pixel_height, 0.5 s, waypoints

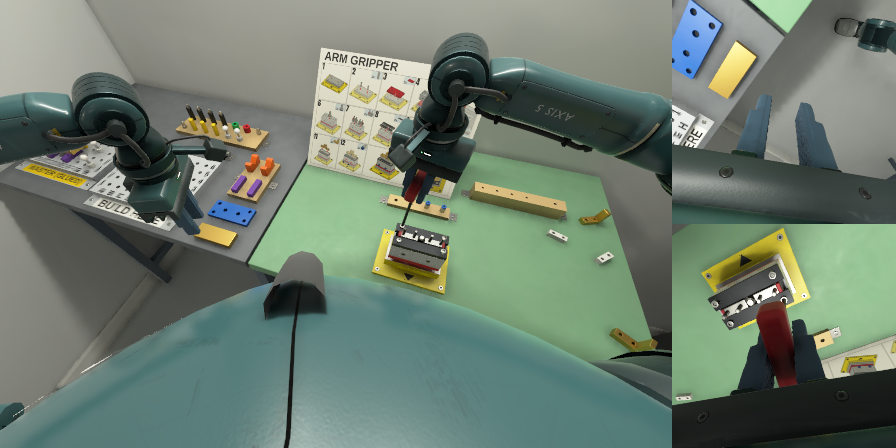R 140 357 319, 0 100 0, -86 0 51, 17. L -249 377 273, 0 100 0, 11 0 -99, 24. Base. Head -6 55. Camera 559, 0 82 58, 100 0 0

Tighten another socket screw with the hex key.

R412193197500637501483 L193219182 B500500500 E500500
